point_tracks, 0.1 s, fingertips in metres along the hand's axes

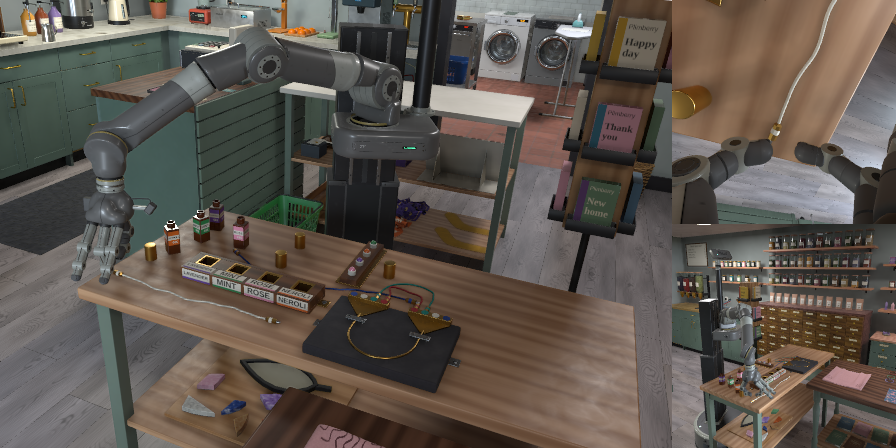R -522 87 1412, -6 94 32, -9 32 -94, 22, tips 0 -24 158, 30 122 159, 0 21 160, -30 124 157. Base. Camera 746, 5 -90 -42
0: (111.4, 211.5, 1.373)
1: (118.2, 256.4, 1.432)
2: (110.4, 263.1, 1.392)
3 thumb: (0.000, -0.024, 0.158)
4 index: (0.030, 0.122, 0.159)
5 middle: (0.000, 0.021, 0.160)
6 ring: (-0.030, 0.124, 0.157)
base: (0.000, 0.000, 0.000)

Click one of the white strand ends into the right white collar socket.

0: (112.0, 212.8, 1.376)
1: (118.9, 257.4, 1.435)
2: (111.1, 264.4, 1.394)
3 thumb: (0.000, -0.025, 0.158)
4 index: (0.030, 0.125, 0.157)
5 middle: (0.000, 0.023, 0.160)
